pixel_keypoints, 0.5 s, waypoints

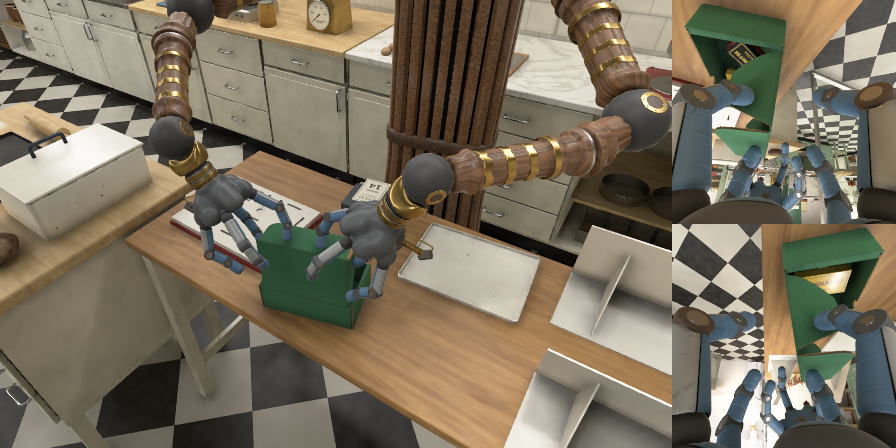R -159 55 961, 53 77 36, 83 -56 -3, 102, tips 0 -61 179, 62 2 179, -1 61 179, -61 0 179. L 3 87 915, -51 56 65, 48 81 -33, 103, tips 0 61 179, 63 -1 179, 0 -61 179, -61 0 179. Base. Camera 863, -3 -76 -65

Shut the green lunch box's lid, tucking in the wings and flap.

R398467508406557508452513518t500500500i496499499m501499500r500500500 L529507517514596512487526520t500500500i498500500m500500500r500500500 B500500500
